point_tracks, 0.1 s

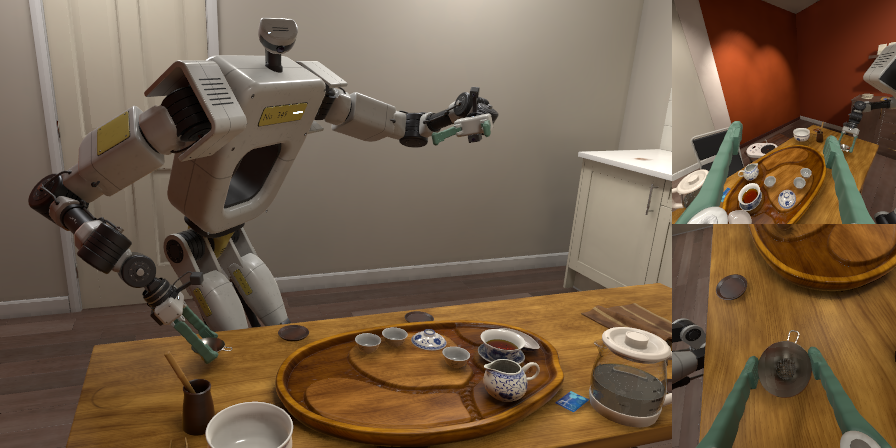R -299 286 1287, 56 75 36, 21 29 -93, 74. L 330 -237 1448, -45 32 -83, -86 9 50, 124. Camera 711, 2 -96 -30
0: (174.4, 309.4, 1.244)
1: (208.2, 335.0, 1.331)
2: (208.1, 355.0, 1.243)
10: (470.8, 125.6, 1.548)
11: (433.8, 137.9, 1.484)
12: (486.8, 128.7, 1.412)

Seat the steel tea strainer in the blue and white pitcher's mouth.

0: (179.4, 295.8, 1.231)
1: (213.6, 323.5, 1.312)
2: (213.6, 340.5, 1.235)
10: (470.8, 125.7, 1.548)
11: (433.8, 137.9, 1.485)
12: (486.8, 128.7, 1.412)
